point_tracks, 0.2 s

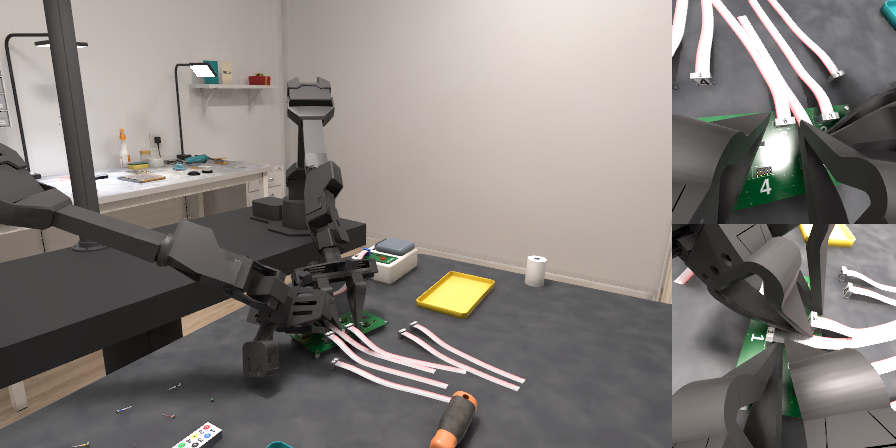R -21 175 769, 56 52 65, 81 -15 -57, 3. L 19 168 780, 22 90 -37, -94 9 -33, 28. Camera 398, 0 -96 -27
0: (276.0, 299.1, 0.691)
1: (316.9, 329.0, 0.776)
2: (328.0, 328.7, 0.763)
10: (330.5, 256.4, 0.825)
11: (332.8, 325.1, 0.772)
12: (359.1, 320.4, 0.788)

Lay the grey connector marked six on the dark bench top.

0: (275.9, 299.0, 0.691)
1: (316.7, 329.0, 0.776)
2: (328.0, 328.6, 0.762)
10: (331.0, 256.3, 0.825)
11: (339.0, 324.0, 0.776)
12: (354.0, 321.3, 0.785)
